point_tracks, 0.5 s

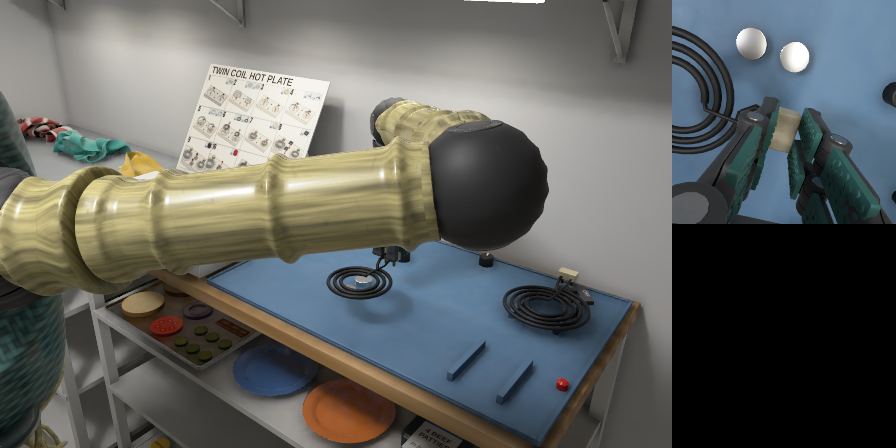R 101 40 1077, 0 91 41, 63 -32 70, 20. Base. Camera 1444, 0 -91 -41
0: (392.1, 183.9, 1.028)
1: (383.4, 248.6, 1.063)
2: (395.6, 241.2, 1.091)
base: (0.000, 0.000, 0.000)

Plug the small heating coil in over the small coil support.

0: (337.7, 161.7, 1.100)
1: (334.4, 221.4, 1.142)
2: (340.7, 218.2, 1.156)
